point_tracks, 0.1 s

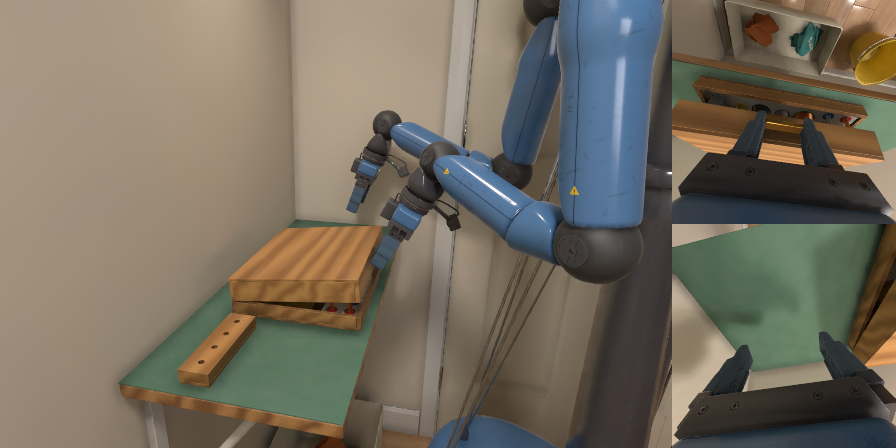R 56 -59 1191, -34 86 37, -24 30 -92, 94. L 94 65 887, -44 81 38, -24 30 -92, 50. Base. Camera 430, 1 -95 -31
0: (371.5, 161.4, 1.146)
1: (359.4, 196.3, 1.244)
2: (351.2, 207.0, 1.139)
10: (410.6, 206.6, 0.841)
11: (378.2, 261.6, 0.855)
12: (383.0, 248.8, 0.919)
base: (0.000, 0.000, 0.000)

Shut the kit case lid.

0: (371.4, 161.3, 1.146)
1: (359.3, 196.3, 1.244)
2: (351.2, 207.0, 1.139)
10: (409.2, 210.7, 0.844)
11: (379.5, 265.6, 0.862)
12: (383.5, 254.3, 0.917)
